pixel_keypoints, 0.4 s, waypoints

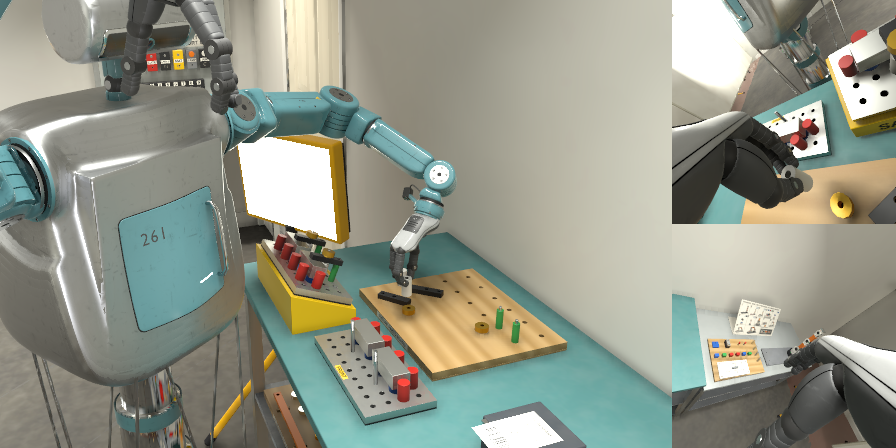R -140 -119 595, 2 93 37, 84 19 -51, 96, tips 15 -12 123, 21 106 124, 4 106 125. L 149 113 1449, 3 92 38, 64 -31 70, 12, tips 15 -31 124, 24 -57 125, 6 -60 125. Base. Camera 767, -2 -93 -37

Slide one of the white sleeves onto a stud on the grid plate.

R325108500 L538501447538581446537587449t502481494i498509497m500510496 B500500500
